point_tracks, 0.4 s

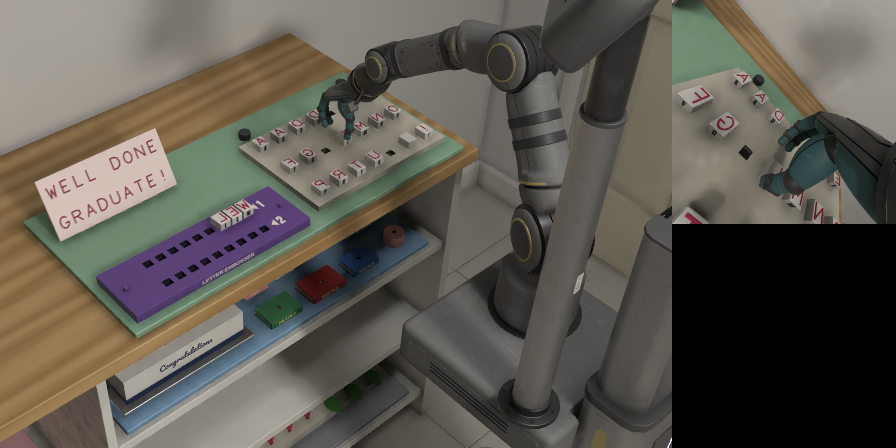R 1 -182 1850, -3 75 66, -68 -50 53, 43, tips 12 11 105, 17 67 105, 3 67 105. Base. Camera 1146, 3 -75 -66
0: (337.9, 72.6, 1.771)
1: (347.2, 134.2, 1.833)
2: (324.3, 119.4, 1.867)
3: (0.012, 0.011, 0.105)
4: (0.017, 0.067, 0.105)
5: (0.003, 0.067, 0.105)
base: (0.000, 0.000, 0.000)

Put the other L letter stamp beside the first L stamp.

0: (345.2, 71.9, 1.782)
1: (354.2, 133.1, 1.844)
2: (331.4, 118.4, 1.878)
